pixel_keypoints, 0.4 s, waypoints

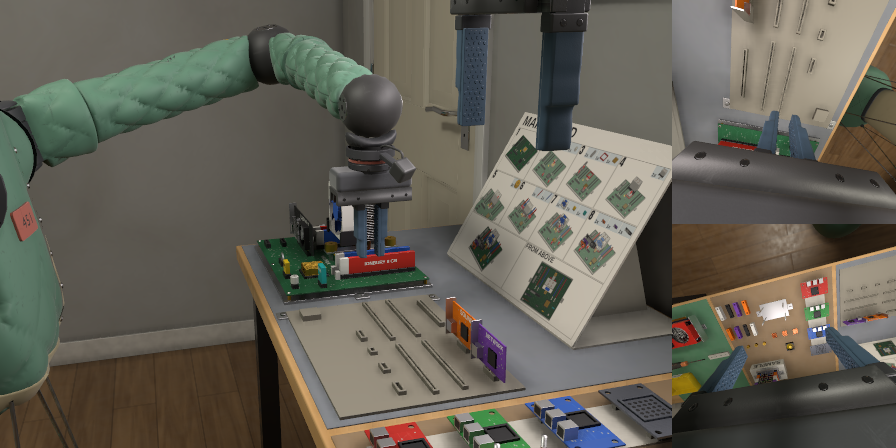R 124 -75 512, 2 96 28, -26 -26 93, 110. L 51 35 1054, 2 96 28, -97 9 -25, 16. Base. Camera 435, -2 -96 -28

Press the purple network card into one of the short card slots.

R679108499719364500631328500 L609441371595577375620572376 B500500500
